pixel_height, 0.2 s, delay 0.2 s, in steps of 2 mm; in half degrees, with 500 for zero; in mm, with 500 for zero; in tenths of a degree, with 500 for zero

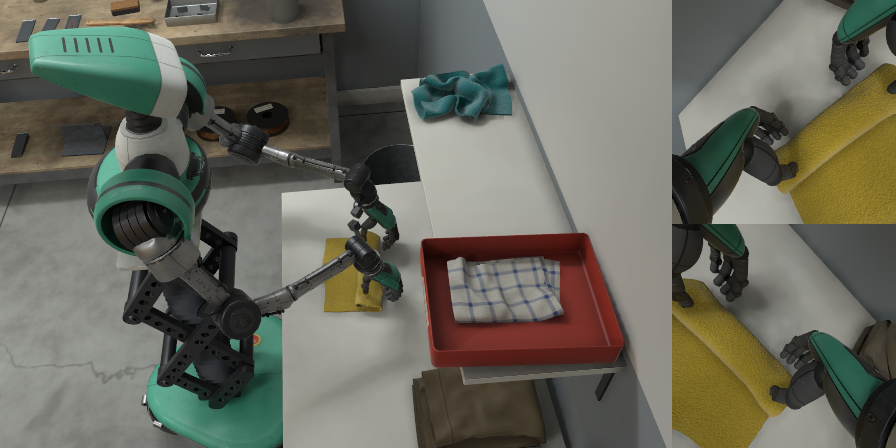R 27 1419 1039, -29 96 1, 93 28 25, 47, tips 15 18 124, 21 81 125, 4 79 126, -13 76 122, -28 78 109. L 29 1418 1203, -28 96 -5, -95 -27 16, 46, tips 14 -18 124, 21 -78 125, 4 -79 125, -13 -76 121, -28 -78 109. Base. Camera 2241, -4 74 67, 100 6 0

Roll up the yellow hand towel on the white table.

R380290405498499507497t500499500i500496500m500497500r500500500l500500500 L377244405501501507498t500500500i500502500m500503500r500500500l500500500 B500500500
